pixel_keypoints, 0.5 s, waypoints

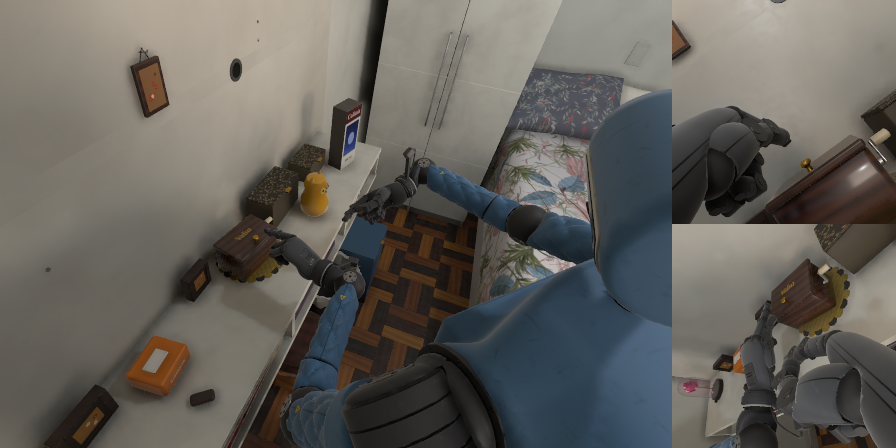R 84 -14 916, -30 66 -68, -85 14 51, 0, tips 35 77 95, 30 110 120, 6 40 65, -13 38 59. L -150 77 951, -72 16 68, 48 82 32, 0, tips 40 -85 99, 30 -112 121, 6 -40 71, -13 -37 66. Camera 823, 9 -73 -68

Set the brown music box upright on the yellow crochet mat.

R543447500536489500529491500t501500501i500500501m500500501r500500500 L472544515445555513440546514t497509496i500501500m500500494r500500494
